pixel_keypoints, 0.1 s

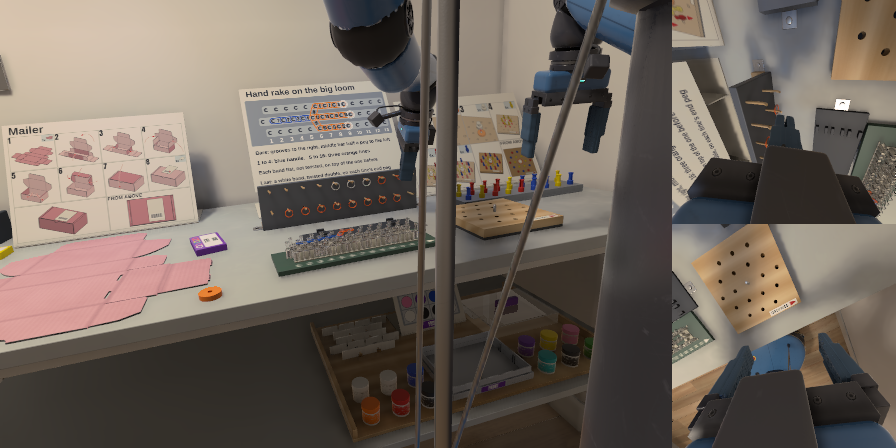R 380 -131 640, 8 91 42, 100 -7 -4, 94. L 161 -115 867, -4 83 55, 3 55 -83, 2. Base. Camera 250, -8 -96 -28

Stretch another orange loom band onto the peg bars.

R733270498687388498755380498 L572346502568428486567422494
